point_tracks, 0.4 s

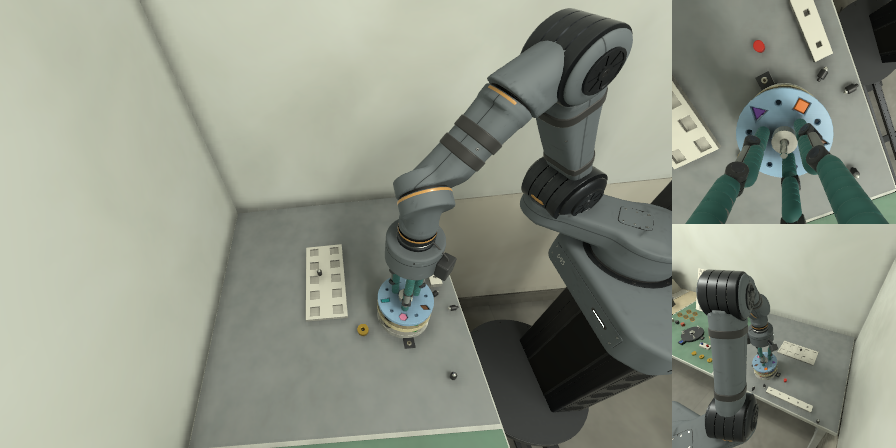R 150 152 681, 8 66 75, 94 -30 17, 36. Base. Camera 711, -9 -66 -74
0: (410.3, 261.9, 0.591)
1: (393.0, 297.9, 0.676)
2: (416.4, 289.1, 0.686)
base: (0.000, 0.000, 0.000)

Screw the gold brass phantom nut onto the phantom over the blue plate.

0: (410.3, 258.2, 0.584)
1: (392.7, 295.1, 0.669)
2: (416.6, 285.9, 0.679)
